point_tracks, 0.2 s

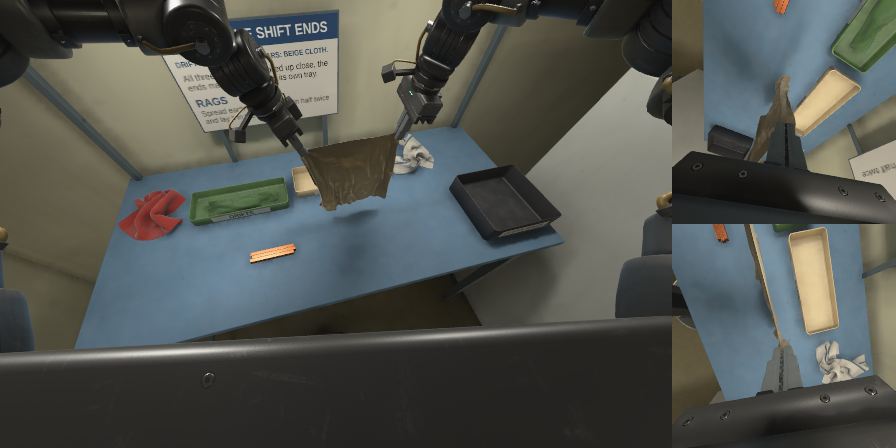R 161 -231 571, -19 45 87, -23 -89 41, 2. L -84 -179 541, 35 37 86, -48 -72 50, 1. Base. Head -3 57. Camera 670, 0 -54 -84
0: (423.3, 85.9, 0.466)
1: (399.8, 135.4, 0.566)
2: (396.9, 129.2, 0.575)
10: (270.6, 108.4, 0.437)
11: (298.3, 146.3, 0.546)
12: (301.9, 151.2, 0.535)
base: (0.000, 0.000, 0.000)
head: (-0.051, 1.001)

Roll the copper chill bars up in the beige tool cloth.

0: (416.7, 91.4, 0.486)
1: (395.5, 136.7, 0.590)
2: (393.1, 131.1, 0.598)
10: (274.9, 112.4, 0.455)
11: (298.5, 147.0, 0.567)
12: (301.9, 151.8, 0.558)
